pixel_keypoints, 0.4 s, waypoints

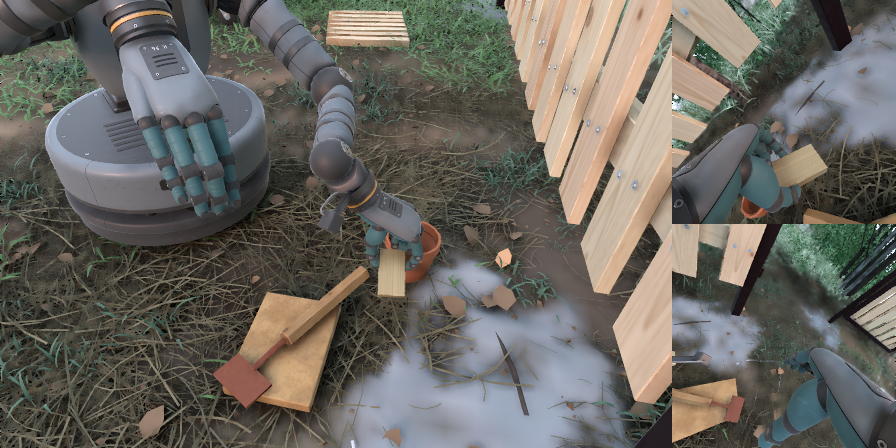R -140 -57 507, 0 77 64, 55 54 -64, 96, tips 15 -12 123, 21 106 124, 4 106 125, -13 107 122, -28 104 102. L 100 66 796, 4 70 71, -98 -11 16, 27, tips 15 -15 124, 15 -69 125, 7 -45 63, -10 -42 56, -22 -42 51. Camera 682, 0 -77 -64

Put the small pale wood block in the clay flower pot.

R347255500352384500391460500 L583436494572479526590489524t502478496i503521494m500500500r500500500l501501501
